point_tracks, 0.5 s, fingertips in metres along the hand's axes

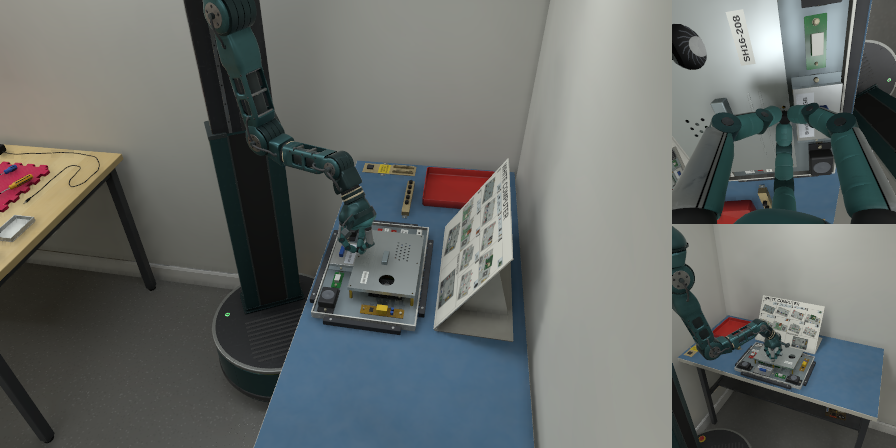R 62 64 1462, 5 79 61, -64 -45 62, 8, tips 0 -12 152, 11 7 152, -11 6 152. Base. Camera 1043, -5 -79 -62
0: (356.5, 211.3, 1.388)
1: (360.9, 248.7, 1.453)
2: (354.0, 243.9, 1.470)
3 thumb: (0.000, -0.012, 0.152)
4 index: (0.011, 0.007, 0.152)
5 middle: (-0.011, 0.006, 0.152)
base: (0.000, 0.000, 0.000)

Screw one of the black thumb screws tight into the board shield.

0: (356.8, 214.3, 1.397)
1: (360.2, 250.8, 1.464)
2: (355.4, 247.3, 1.476)
3 thumb: (0.000, -0.004, 0.148)
4 index: (0.002, 0.001, 0.147)
5 middle: (-0.001, 0.001, 0.146)
base: (0.000, 0.000, 0.001)
